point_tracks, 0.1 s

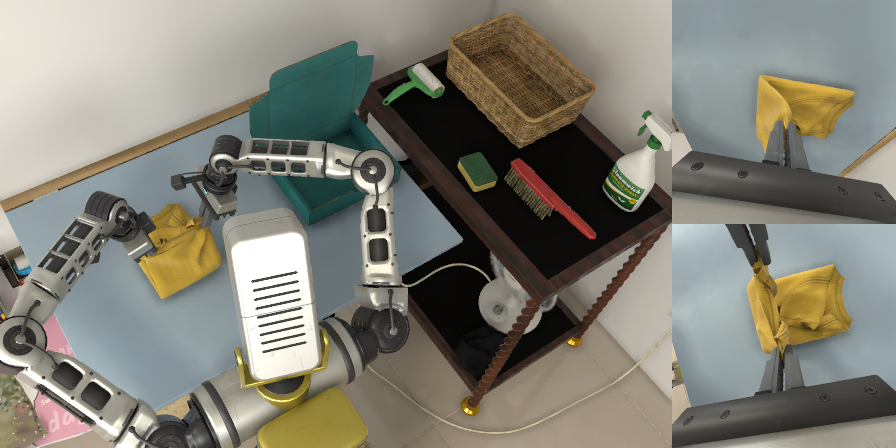R -284 -9 1584, -34 61 72, -54 -75 38, 5. L -392 51 1540, 15 37 92, -54 -75 39, 4. Base. Camera 1460, 7 -56 -82
0: (216.0, 182.9, 1.499)
1: (206.4, 223.3, 1.580)
2: (201.0, 214.8, 1.589)
10: (125.1, 226.5, 1.429)
11: (146.0, 242.8, 1.544)
12: (151.1, 251.6, 1.535)
base: (0.000, 0.000, 0.000)

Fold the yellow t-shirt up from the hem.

0: (209.3, 175.9, 1.515)
1: (199.5, 215.3, 1.597)
2: (195.2, 208.4, 1.605)
10: (119.6, 218.3, 1.446)
11: (141.0, 235.6, 1.560)
12: (145.1, 242.8, 1.553)
